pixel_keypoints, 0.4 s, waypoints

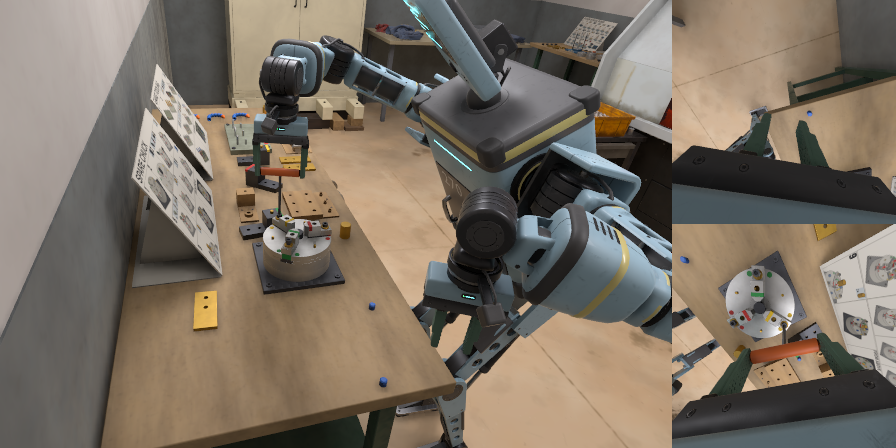R -125 -120 990, -9 84 53, -99 -5 -9, 89. L 172 173 654, -7 84 53, -97 -18 16, 36. Base. Camera 661, 8 -85 -53

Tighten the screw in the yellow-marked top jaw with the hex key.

R444342501455432465431407537 L633578500
